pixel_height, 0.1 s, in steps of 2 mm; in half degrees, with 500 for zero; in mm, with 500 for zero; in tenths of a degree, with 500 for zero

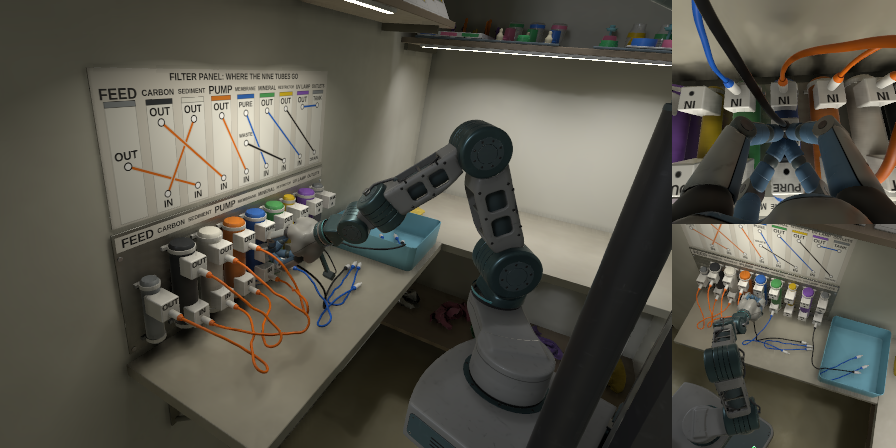R -114 471 886, -71 55 44, -70 -62 -37, 5, tips 0 -14 155, 16 0 156, 0 10 153, -6 0 152. Base. Camera 1472, 3 40 92, 100 -8 0

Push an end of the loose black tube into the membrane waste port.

R275250500500500500495t500531476i455500458m500462463r535500465 B500500500
